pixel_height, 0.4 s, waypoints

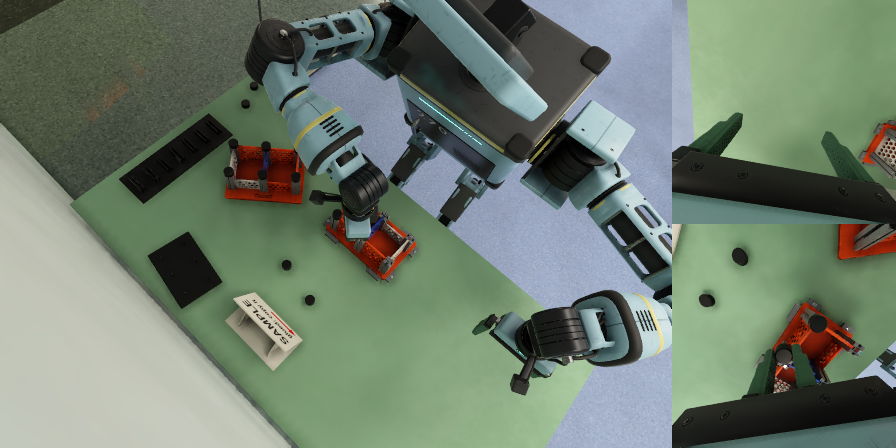R 107 913 384, 0 100 0, -6 0 100, 23. L 407 876 116, 0 100 0, -74 0 67, 110. Base. Camera 1028, 7 91 40, 100 -8 0

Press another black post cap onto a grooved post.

R364232112500501500477 L501349152 B500500500
